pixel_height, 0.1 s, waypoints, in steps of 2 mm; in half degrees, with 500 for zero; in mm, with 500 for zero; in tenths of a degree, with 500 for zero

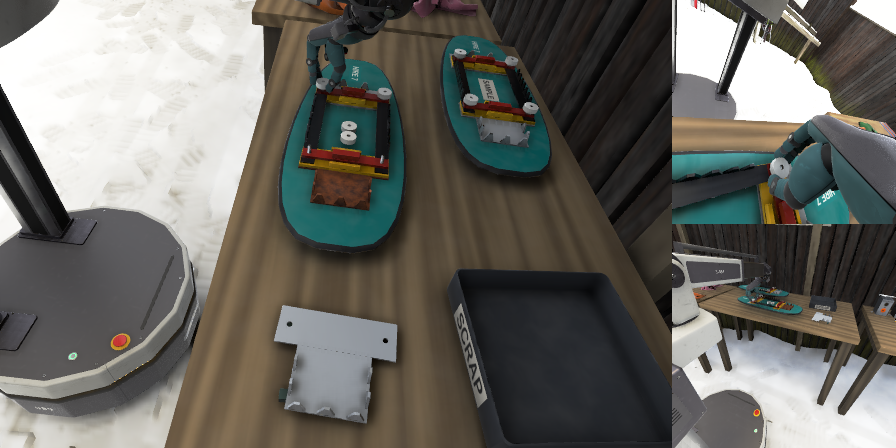R 18 417 755, -1 100 0, -69 -1 73, 22, tips 16 28 122, 24 64 123, 7 66 123, -7 29 64, -17 31 57. Base. Camera 1338, 8 73 68, 99 -10 0

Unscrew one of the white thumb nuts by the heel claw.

R322078462500503500501t500499500i500500500m500500500r500500499l501500502 B500500500
